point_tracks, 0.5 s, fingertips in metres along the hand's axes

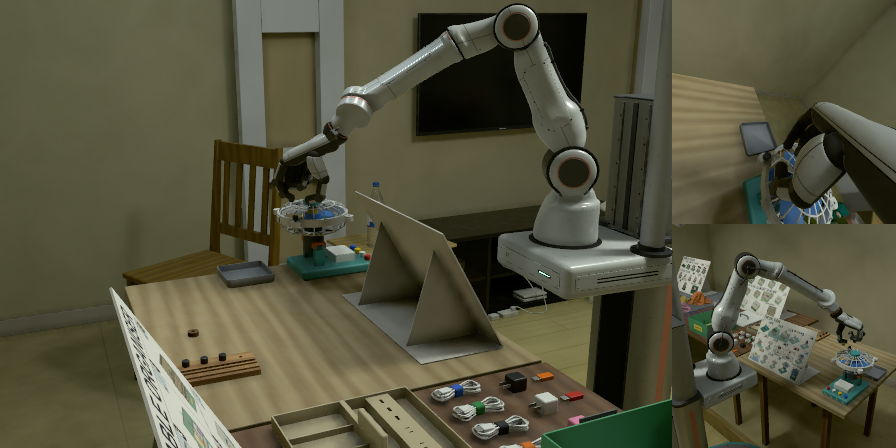R -92 -53 1825, -4 96 28, -92 -14 35, 13, tips 24 42 155, 25 92 157, 9 62 105, -14 58 92, -31 56 82. Base. Camera 631, -1 -97 -26
0: (300.6, 156.7, 1.791)
1: (305.2, 203.2, 1.819)
2: (293.4, 201.5, 1.831)
3 thumb: (0.024, 0.042, 0.155)
4 index: (0.025, 0.092, 0.157)
5 middle: (0.009, 0.062, 0.105)
6 ring: (-0.014, 0.058, 0.092)
7 little: (-0.031, 0.056, 0.082)
base: (0.000, 0.000, 0.000)

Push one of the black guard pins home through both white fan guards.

0: (300.3, 154.6, 1.789)
1: (304.9, 201.1, 1.818)
2: (293.3, 199.5, 1.829)
3 thumb: (0.025, 0.042, 0.155)
4 index: (0.025, 0.091, 0.157)
6 ring: (-0.014, 0.057, 0.093)
7 little: (-0.030, 0.055, 0.085)
